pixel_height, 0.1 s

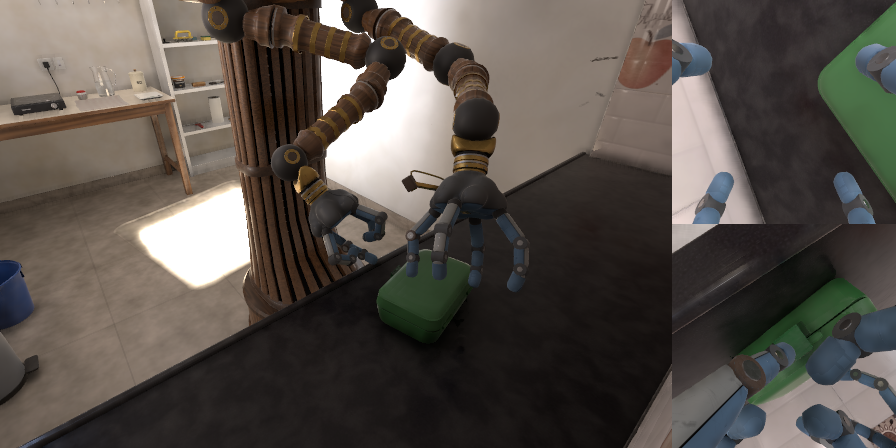R 71 492 672, 65 67 -36, 59 -74 -33, 15, tips 0 0 179, 34 0 132, 0 34 132, -34 0 132. L 205 404 497, -17 77 -62, -79 27 54, 155, tips 0 87 179, 87 0 179, 0 -87 179, -87 0 179. Camera 560, -1 51 86, 100 2 0

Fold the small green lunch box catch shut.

R370256068500500500508t500491503i502500507m500502507r498500507 L458273156500500500499t500500500i500500499m500500499r501500500
